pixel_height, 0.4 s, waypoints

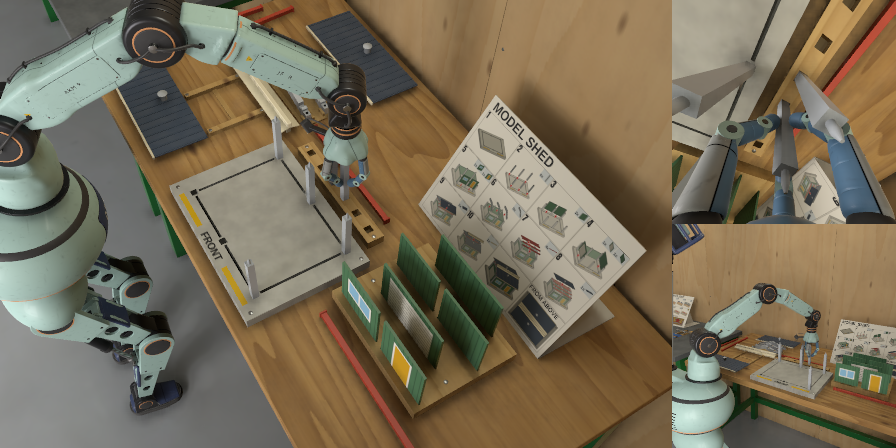R 24 1148 957, 0 100 0, 86 -1 51, 13, tips 0 -14 146, 14 8 146, -12 7 146. Base. Camera 1218, 0 81 59, 100 0 0

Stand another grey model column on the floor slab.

R344171090500500500487t500510495i486492492m514493492
